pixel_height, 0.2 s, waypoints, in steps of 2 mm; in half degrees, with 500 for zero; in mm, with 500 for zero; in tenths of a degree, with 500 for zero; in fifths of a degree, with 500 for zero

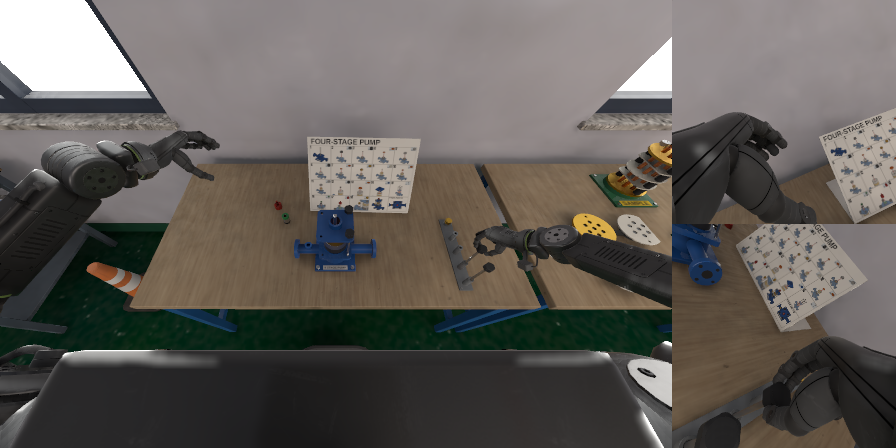R 456 628 312, 0 100 0, -50 0 87, 21, tips 13 22 104, 20 56 105, 5 56 105, -8 34 49, -18 34 45. L -280 347 392, 50 82 30, 0 34 -94, 65, tips 12 0 104, 18 -78 105, 3 -78 105, -11 -79 102, -23 -80 90. Base. Head 0 57. Camera 1590, 0 84 54, 100 0 0

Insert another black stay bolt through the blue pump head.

R484246487500500500485t501517495i499491498m500491497r500501499l500501498 L210159622500500500500t500500500i500500500m500500500r500500500l500500500 B500500500
